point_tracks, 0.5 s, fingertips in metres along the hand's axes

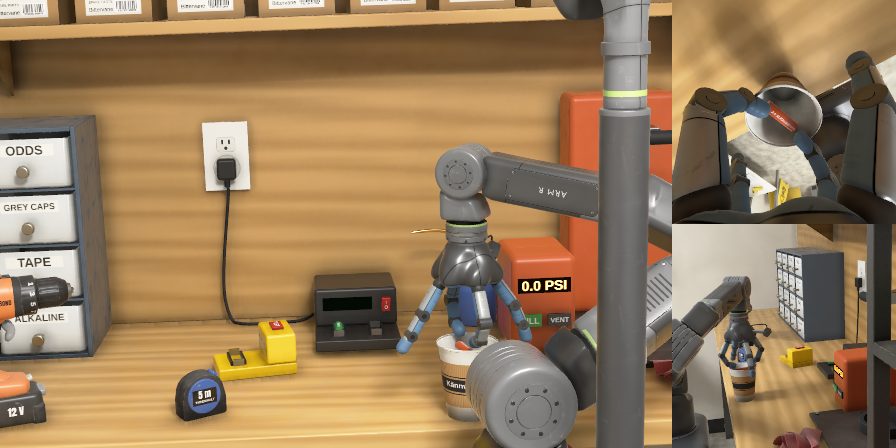R 191 170 1629, 3 98 20, 25 18 -95, 43, tips 0 -31 133, 90 0 145, 1 28 133, -98 0 142. Camera 611, -4 -98 -20
0: (465.8, 259.8, 1.605)
1: (458.8, 334.1, 1.659)
2: (474.5, 346.4, 1.599)
3 thumb: (0.000, -0.031, 0.133)
4 index: (0.090, 0.000, 0.145)
5 middle: (0.001, 0.028, 0.133)
6 ring: (-0.098, 0.000, 0.142)

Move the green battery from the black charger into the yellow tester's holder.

0: (465.8, 259.8, 1.605)
1: (457.5, 333.1, 1.664)
2: (475.8, 347.3, 1.594)
3 thumb: (0.000, -0.035, 0.135)
4 index: (0.109, 0.000, 0.134)
5 middle: (0.001, 0.034, 0.135)
6 ring: (-0.111, 0.000, 0.132)
